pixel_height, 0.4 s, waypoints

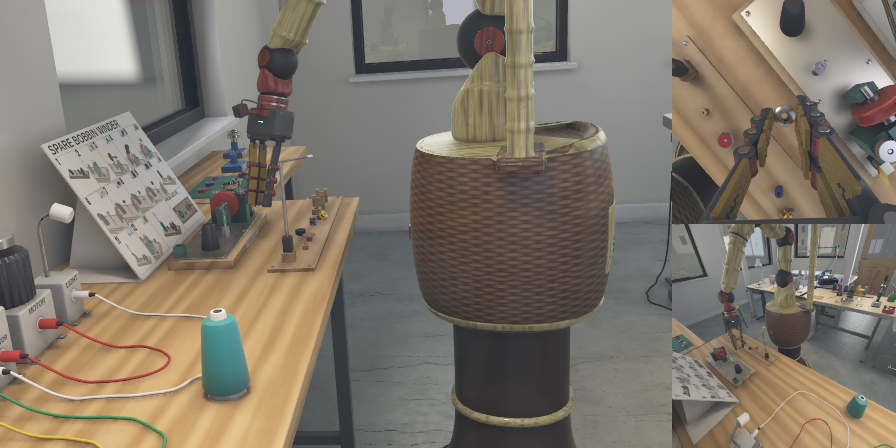R -180 372 1541, -20 96 -22, -73 1 68, 24. Base. Camera 471, -2 28 96, 100 7 0

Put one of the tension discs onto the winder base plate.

R225192113500500501494 B500500500
